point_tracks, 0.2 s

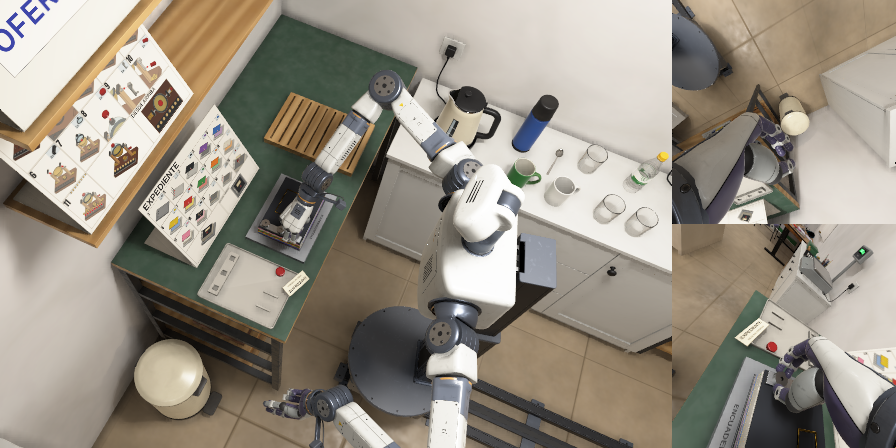R -126 33 1788, -13 45 88, -55 71 -45, 15, tips 15 33 123, 24 64 125, 5 62 124, -10 43 56, -22 42 51. L -172 473 1481, -96 -7 28, -21 -48 -85, 10, tips 15 -34 124, 24 -59 125, 7 -60 125, -10 -40 66, -21 -39 59. Camera 1703, 10 -45 -89
0: (298.0, 215.9, 1.682)
1: (298.4, 229.6, 1.796)
2: (291.8, 237.6, 1.780)
3: (0.015, 0.033, 0.123)
4: (0.024, 0.064, 0.125)
5: (0.005, 0.062, 0.124)
6: (-0.010, 0.043, 0.056)
7: (-0.022, 0.042, 0.051)
10: (312.7, 412.0, 1.447)
11: (267.4, 403.1, 1.468)
12: (270.9, 405.5, 1.493)
13: (0.015, -0.034, 0.124)
14: (0.024, -0.059, 0.125)
15: (0.007, -0.060, 0.125)
16: (-0.010, -0.040, 0.066)
17: (-0.021, -0.039, 0.059)

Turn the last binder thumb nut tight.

0: (298.3, 216.5, 1.682)
1: (297.7, 231.9, 1.793)
2: (293.2, 236.0, 1.784)
3: (0.017, 0.050, 0.117)
4: (0.022, 0.053, 0.121)
5: (0.005, 0.053, 0.120)
7: (-0.021, 0.042, 0.051)
10: (312.6, 412.1, 1.447)
11: (267.3, 403.3, 1.468)
12: (270.8, 405.6, 1.493)
15: (0.006, -0.060, 0.125)
16: (-0.010, -0.040, 0.065)
